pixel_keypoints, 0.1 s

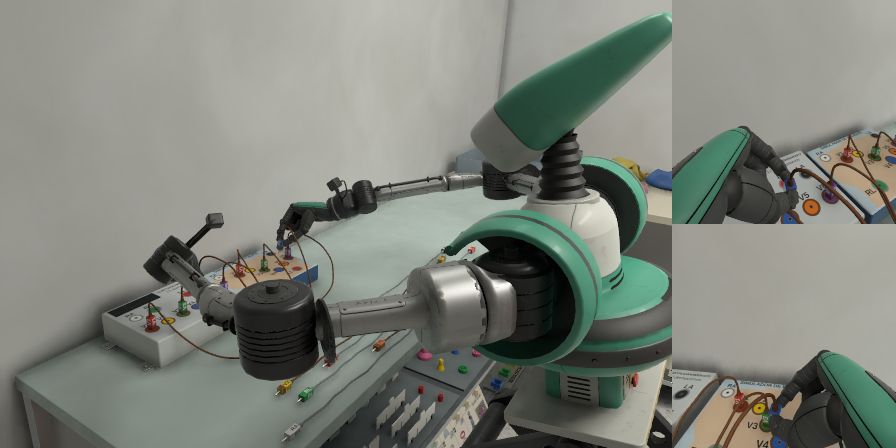R -127 36 1340, -60 80 -5, -68 -48 56, 2, tips 15 34 124, 16 57 125, 7 45 63, -10 42 56, -22 42 51. L -283 98 1116, 26 53 81, 67 50 -54, 1, tips 15 -36 125, 16 -59 125, 7 -45 63, -10 -43 56, -22 -42 51. Base. Camera 1419, 2 -94 -34

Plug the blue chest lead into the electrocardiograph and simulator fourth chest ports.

R467469519446535514442532512t501510497i502490497m500500500r500500500l500500500 L321540525360588514356585512t502489497i501511496m500500501r500500500l501500501 B500500500
